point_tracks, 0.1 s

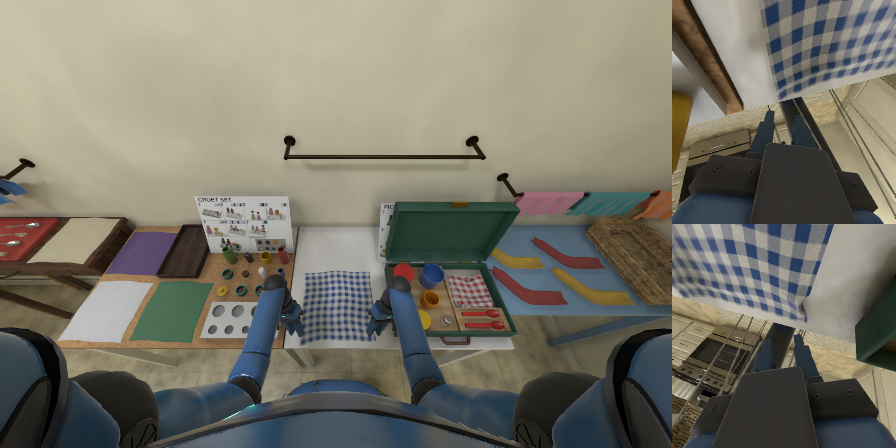R 142 400 836, -30 86 41, 90 11 42, 29. L -149 400 836, 24 88 41, 91 -6 -41, 28. Base. Head 0 50. Camera 982, 0 -62 -78
0: (385.6, 307.6, 0.787)
1: (367.5, 330.8, 0.826)
2: (378.3, 329.6, 0.847)
10: (284.5, 306.9, 0.786)
11: (300.6, 331.0, 0.826)
12: (289.9, 329.2, 0.846)
base: (0.000, 0.000, 0.000)
head: (0.002, 0.874)

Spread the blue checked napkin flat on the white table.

0: (383.9, 303.7, 0.784)
1: (367.0, 328.1, 0.823)
2: (378.5, 324.5, 0.851)
10: (286.5, 303.3, 0.783)
11: (301.8, 328.3, 0.823)
12: (289.9, 324.0, 0.851)
head: (-0.001, 0.874)
